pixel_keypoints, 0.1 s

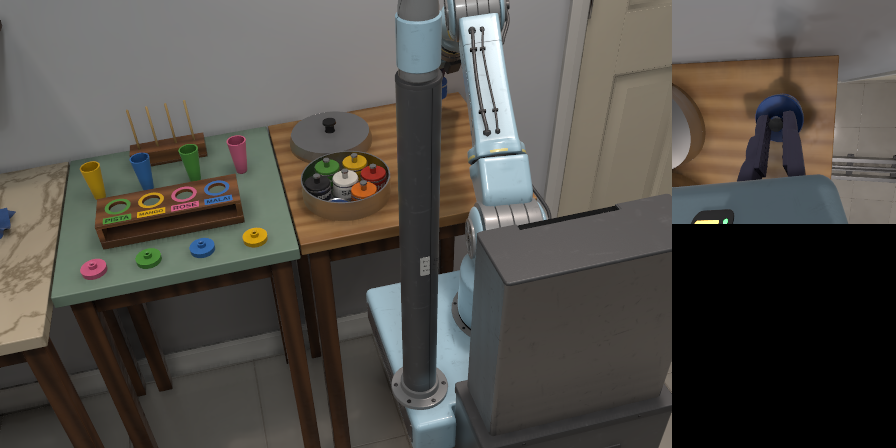R 253 -367 1726, -11 41 91, 92 -29 24, 14. Base. Camera 1798, -8 -77 -63

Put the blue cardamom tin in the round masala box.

R605227474588278476596275475 B500500500
